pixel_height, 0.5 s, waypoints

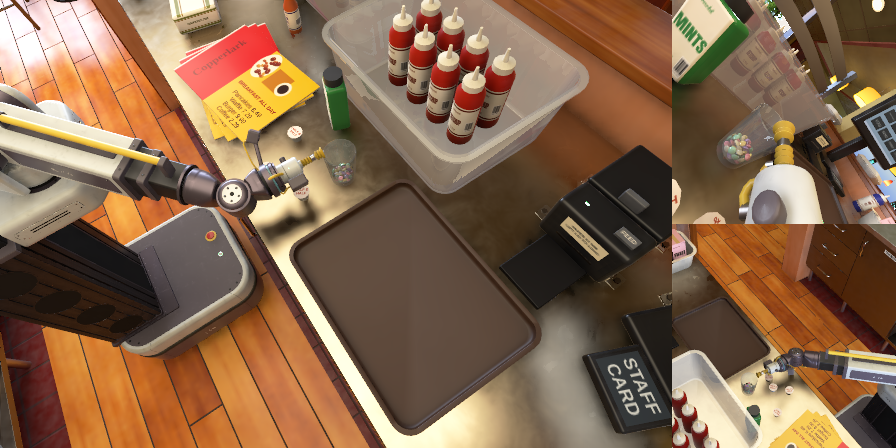R -95 628 463, 88 -5 46, 14 -92 -37, 0. Camera 735, -10 90 43, 99 11 0

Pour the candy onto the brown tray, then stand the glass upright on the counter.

R316161094500498499540
